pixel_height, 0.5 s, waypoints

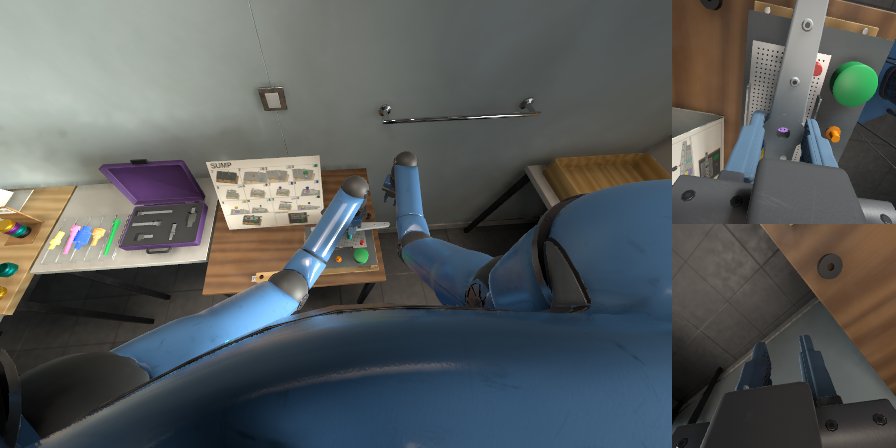R 231 803 535, 0 100 0, -90 0 44, 31. L 53 738 380, 0 100 0, 8 0 -100, 38. Base. Camera 905, 0 89 47, 100 0 0

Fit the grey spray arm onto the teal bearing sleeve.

R390199102500500500500 L350226159500500500462 B500500500
